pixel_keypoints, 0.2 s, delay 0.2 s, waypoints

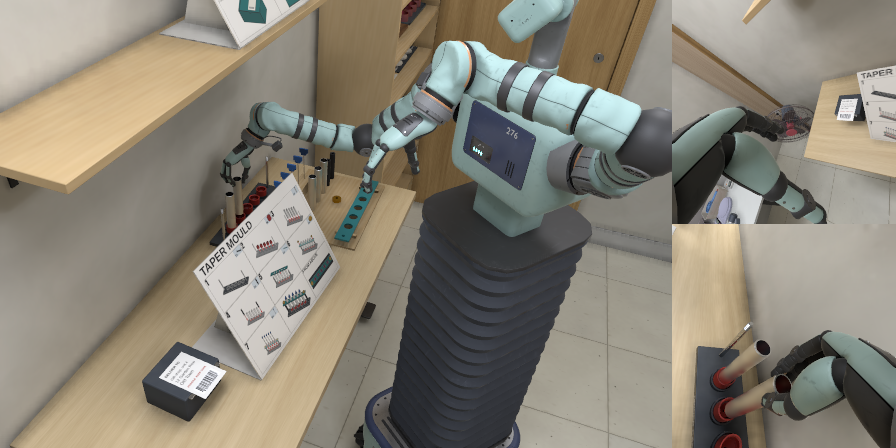R -277 -120 1620, -5 80 59, -89 23 -39, 17, tips 13 23 104, 19 52 106, 3 54 105. L 92 -78 952, -4 79 61, 86 -28 43, 81, tips 13 10 103, 18 -89 104, 3 -90 105. Base. Camera 1067, 5 -79 -61

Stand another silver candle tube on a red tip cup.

R399380502405435500397438503t501517495i499489496m501496498 L563329500578417500529439500 B500500500
